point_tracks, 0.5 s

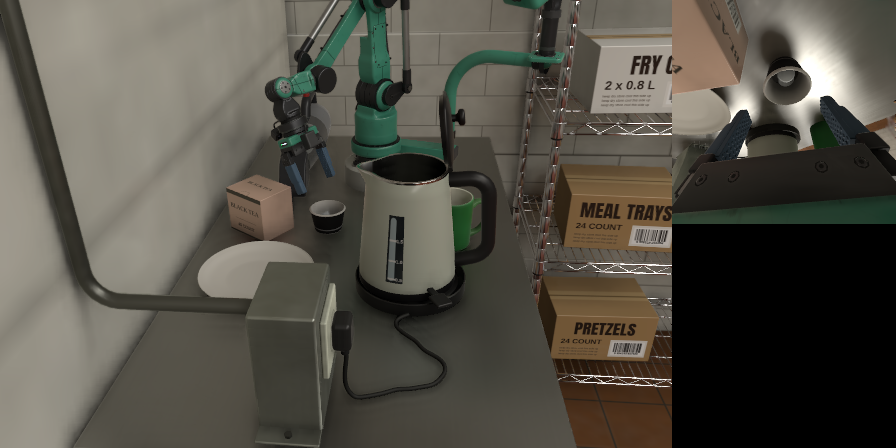R -40 -86 1165, 37 90 23, 62 -42 67, 76. Camera 574, -4 -88 -47
0: (290.0, 119.0, 1.138)
1: (297.5, 187.6, 1.134)
2: (329.6, 169.0, 1.197)

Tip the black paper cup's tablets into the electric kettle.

0: (287.3, 127.2, 1.152)
1: (299.4, 194.1, 1.143)
2: (325.9, 175.5, 1.215)
